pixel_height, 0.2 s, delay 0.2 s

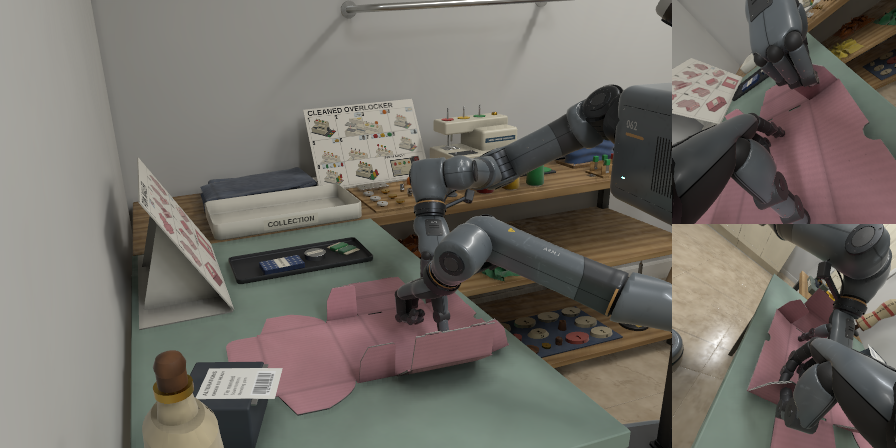R 180 531 1107, -7 99 8, 1 8 -100, 0, tips 16 37 107, 24 50 108, 6 45 67, -13 41 60. L 133 567 980, -1 100 0, 58 0 -81, 72, tips 14 12 122, 29 -108 123, 6 -44 75, -13 -40 66. Base. Camera 581, -2 33 94, 100 5 0

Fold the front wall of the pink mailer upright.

R419293028501500490500t504519490i499484487m500500497r500501498 L424336002501500499497t505501500i500504501m500500499r500500500 B500500500
